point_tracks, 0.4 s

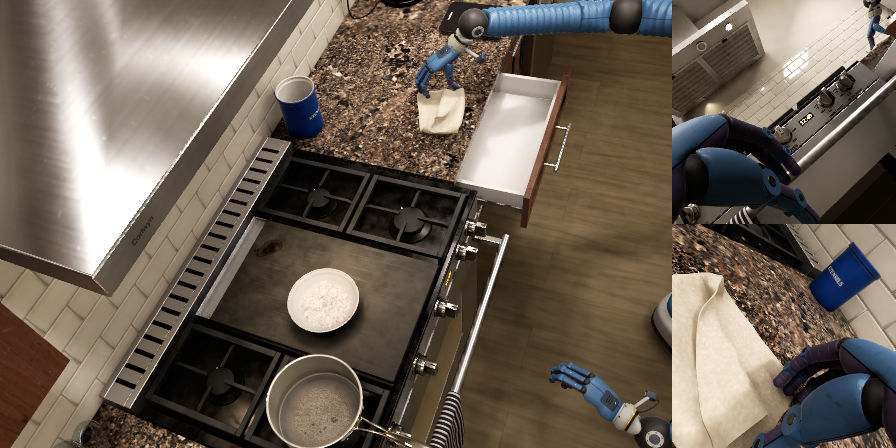R 334 -425 1995, 12 60 79, -98 22 -1, 79, tips 15 -8 141, 23 86 143, 6 86 142, -11 87 138. L 569 390 1576, -52 -4 85, 56 74 38, 37, tips 15 -16 145, 23 -67 142, 6 -67 142, -11 -68 137. Camera 2310, -17 -59 -79
0: (440.4, 58.6, 1.900)
1: (455.3, 85.7, 1.995)
2: (424.8, 92.4, 1.994)
3: (0.015, -0.008, 0.141)
4: (0.023, 0.086, 0.143)
5: (0.006, 0.086, 0.142)
6: (-0.011, 0.087, 0.138)
10: (604.1, 391.3, 1.474)
11: (566.5, 385.8, 1.587)
12: (556.9, 371.3, 1.566)
13: (0.015, -0.016, 0.145)
14: (0.023, -0.067, 0.142)
15: (0.006, -0.067, 0.142)
16: (-0.011, -0.068, 0.137)

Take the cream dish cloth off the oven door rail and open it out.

0: (439.2, 60.4, 1.905)
1: (456.3, 87.1, 2.001)
2: (420.6, 94.5, 1.999)
3: (0.015, -0.018, 0.138)
4: (0.023, 0.094, 0.143)
5: (0.006, 0.095, 0.142)
6: (-0.011, 0.095, 0.138)
10: (604.0, 391.4, 1.474)
11: (566.4, 385.8, 1.587)
12: (556.8, 371.4, 1.566)
14: (0.023, -0.066, 0.142)
